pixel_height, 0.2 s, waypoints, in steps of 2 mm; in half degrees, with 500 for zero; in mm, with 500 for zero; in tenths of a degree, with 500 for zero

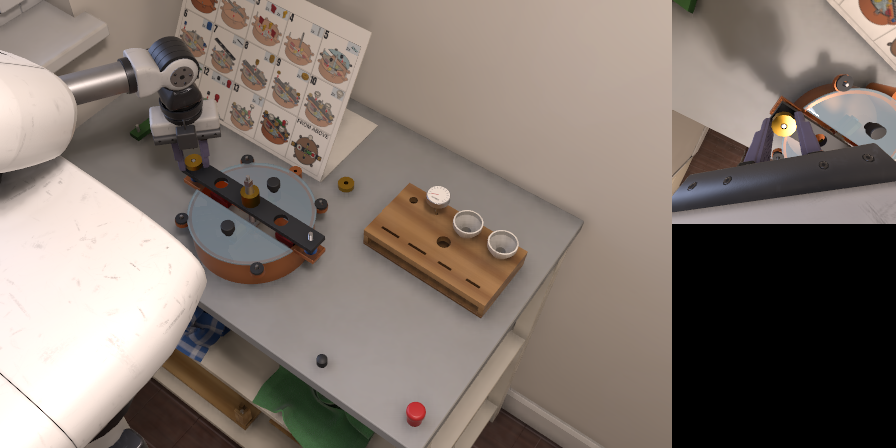R -246 1019 917, 0 100 0, 98 0 19, 31. Base. Camera 1949, 0 80 61, 100 -1 0

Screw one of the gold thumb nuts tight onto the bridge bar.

R193160465500605500510 B500500500
